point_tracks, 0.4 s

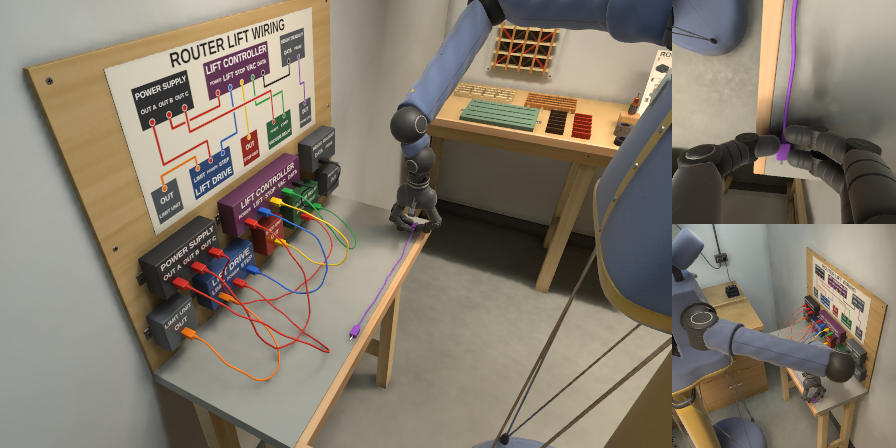R 234 14 1279, 7 68 73, -93 -22 30, 6, tips 0 -16 160, 15 10 160, -15 15 160. Base. Camera 768, 0 -81 -58
0: (415.3, 198.8, 1.191)
1: (417.0, 228.6, 1.275)
2: (408.5, 226.6, 1.283)
3: (0.000, -0.016, 0.160)
4: (0.015, 0.010, 0.160)
5: (-0.015, 0.015, 0.160)
base: (0.000, 0.000, 0.000)

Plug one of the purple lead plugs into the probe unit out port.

0: (420.3, 180.9, 1.221)
1: (420.7, 211.0, 1.305)
2: (414.3, 209.5, 1.311)
3: (0.000, 0.005, 0.146)
4: (0.015, -0.006, 0.151)
5: (-0.015, -0.003, 0.150)
